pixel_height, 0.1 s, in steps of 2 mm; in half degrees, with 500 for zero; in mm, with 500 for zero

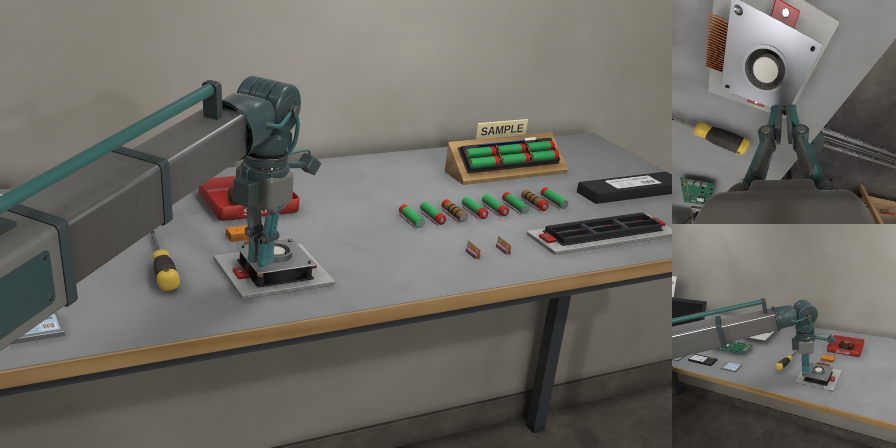R -64 640 1267, 0 100 0, 76 0 -65, 6. Camera 1501, 3 42 91, 100 -7 0

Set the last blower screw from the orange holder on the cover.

R260254430500499500494
